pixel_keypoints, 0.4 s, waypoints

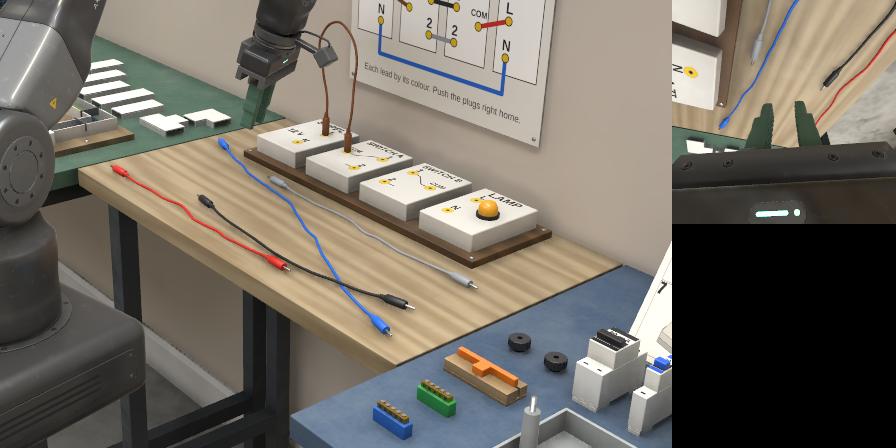R -127 -164 1680, -29 82 50, -40 37 -84, 23. Base. Camera 1473, 3 -91 -41

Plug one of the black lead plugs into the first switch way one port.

R434282466411357478390367482 B500500500
